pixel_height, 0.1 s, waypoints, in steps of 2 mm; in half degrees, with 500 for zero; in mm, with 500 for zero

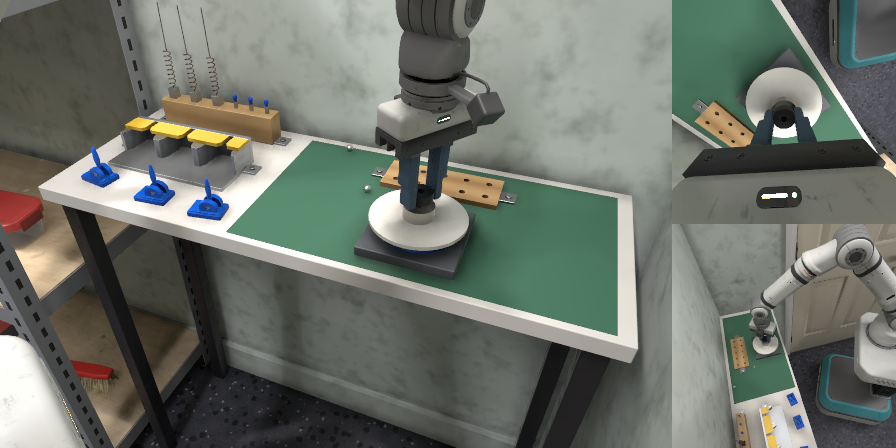R 97 359 536, 0 100 0, -85 0 -53, 29. Camera 1192, -1 60 80, 100 2 0

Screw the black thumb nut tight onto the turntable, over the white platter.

R420190417500559500489
